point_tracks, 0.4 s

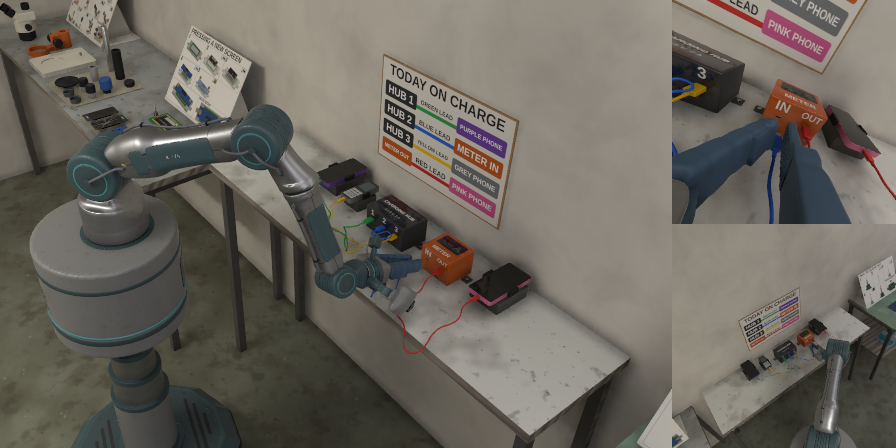R 195 101 1746, 79 -9 61, 60 37 -71, 10. Base. Camera 2024, 1 -80 -59
0: (377.3, 270.3, 1.673)
1: (409.4, 261.3, 1.757)
2: (417.5, 266.3, 1.736)
base: (0.000, 0.000, 0.000)

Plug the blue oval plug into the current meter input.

0: (384.6, 265.4, 1.690)
1: (416.7, 256.9, 1.772)
2: (423.6, 261.0, 1.754)
